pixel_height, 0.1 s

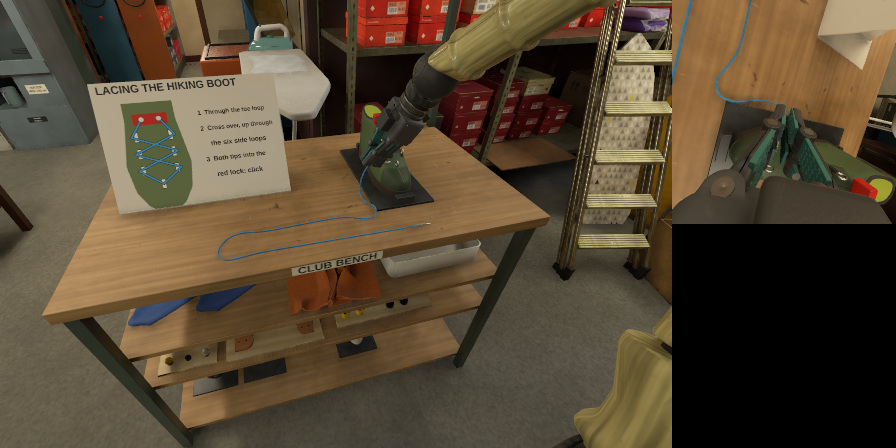R 91 357 687, -42 87 25, -24 -37 90, 5. Camera 471, 0 63 77, 100 0 0

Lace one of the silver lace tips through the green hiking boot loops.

R376157112500500500495
